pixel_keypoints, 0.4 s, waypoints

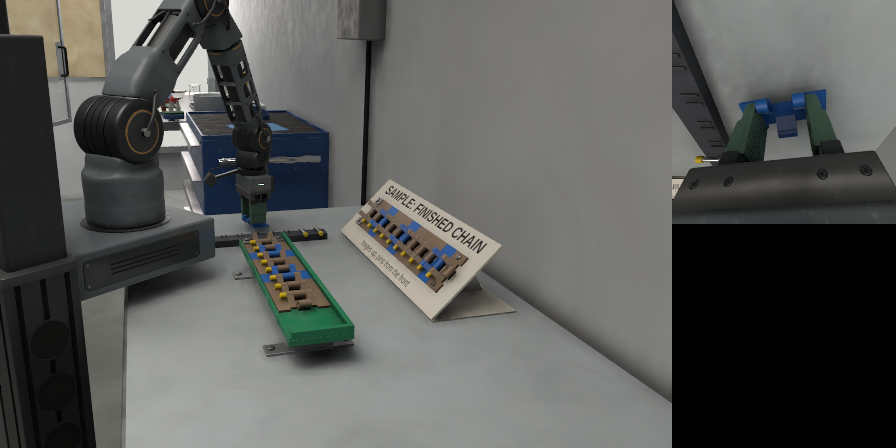R -197 -21 1503, -2 96 29, -48 -27 83, 42. Base. Camera 459, 2 -96 -29

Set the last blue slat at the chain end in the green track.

R427390390426478391428468394 B500500500
